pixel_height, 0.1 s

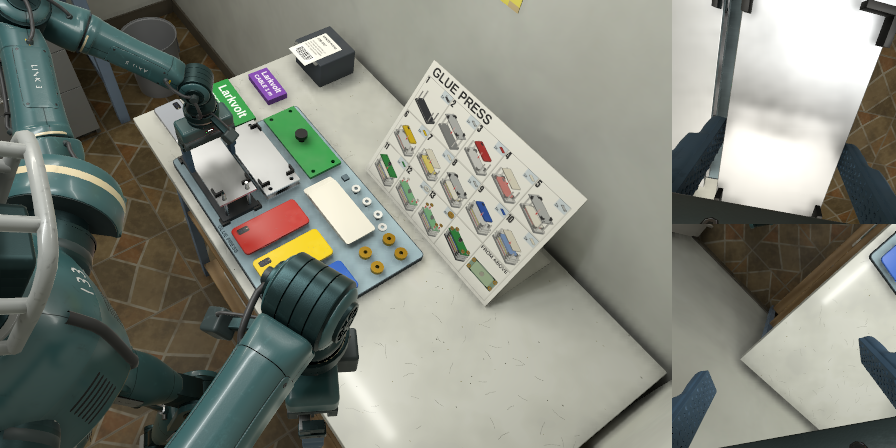R -4 617 195, 0 100 0, -7 0 100, 110. L -232 965 799, 0 100 0, -83 0 -56, 86. Base. Camera 1054, 3 84 55, 100 -4 0

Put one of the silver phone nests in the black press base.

R309383437 L211158083500500500494 B500500500
